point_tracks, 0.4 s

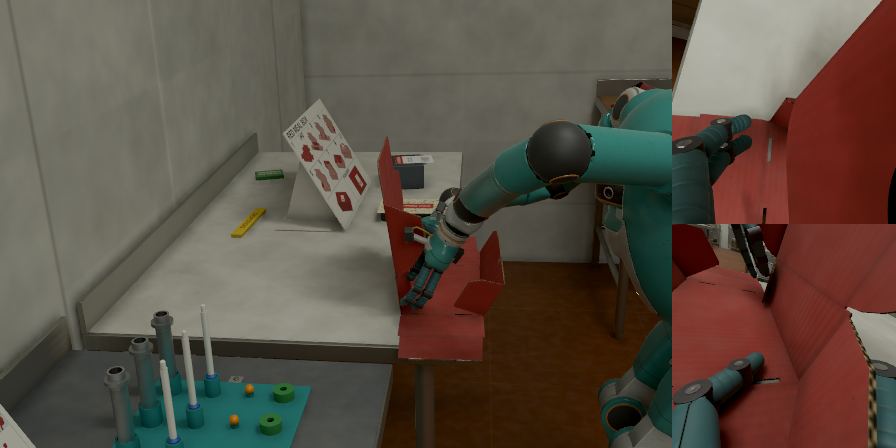R 187 80 1827, -46 58 -68, -88 -40 25, 45, tips 0 -29 144, 12 37 147, -12 29 146. L 153 129 1599, -43 71 55, 11 -57 81, 67, tips 0 44 146, 12 -41 147, -12 -41 147. Base. Camera 1548, -5 -93 -35
0: (435.7, 227.5, 1.908)
1: (429.1, 263.5, 1.819)
2: (403.7, 252.0, 1.835)
3: (0.000, -0.029, 0.144)
4: (0.012, 0.037, 0.147)
5: (-0.012, 0.029, 0.146)
10: (441.2, 245.9, 1.532)
11: (411.6, 273.7, 1.634)
12: (410.2, 301.3, 1.563)
13: (0.000, 0.044, 0.146)
14: (0.012, -0.041, 0.147)
15: (-0.012, -0.041, 0.147)
base: (0.000, 0.000, 0.000)

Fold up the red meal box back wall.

0: (436.0, 232.1, 1.913)
1: (429.7, 269.4, 1.825)
2: (403.0, 256.9, 1.842)
3: (0.000, -0.034, 0.145)
4: (0.012, 0.033, 0.147)
5: (-0.012, 0.030, 0.146)
10: (441.1, 245.8, 1.467)
11: (419.3, 265.5, 1.587)
12: (425.7, 307.5, 1.516)
13: (0.000, 0.054, 0.145)
14: (0.012, -0.048, 0.147)
15: (-0.012, -0.048, 0.146)
